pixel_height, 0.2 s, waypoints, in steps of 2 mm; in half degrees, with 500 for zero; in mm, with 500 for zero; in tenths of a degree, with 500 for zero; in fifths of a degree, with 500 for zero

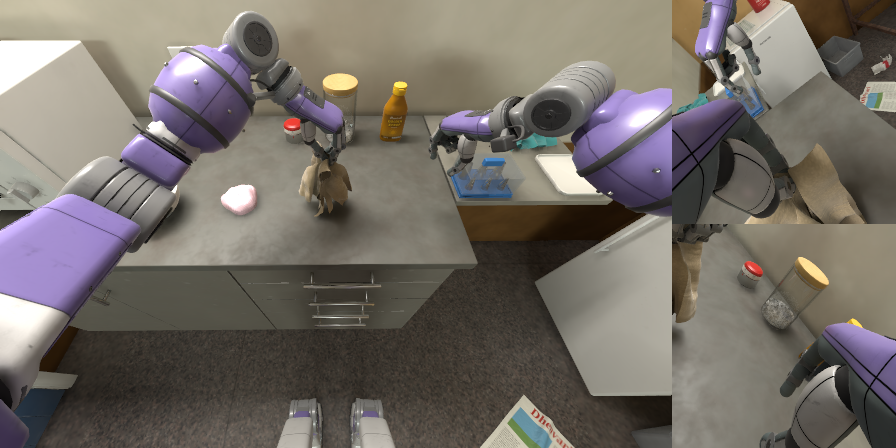R 226 349 410, 0 100 10, -49 -9 86, 23, tips 15 20 124, 15 74 125, 6 43 74, -10 40 66. L -24 341 412, 1 100 -1, -100 1 6, 0, tips 16 -49 120, 18 -59 126, 4 -52 123, -12 -50 121. Base. Head 0 54. Camera 1412, 0 81 58, 100 0 0

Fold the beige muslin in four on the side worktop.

R442161531t500500500i500500500m500500500r500500500 L323158535t503477487i502523491m501505498r500500500 B500500500 E500500
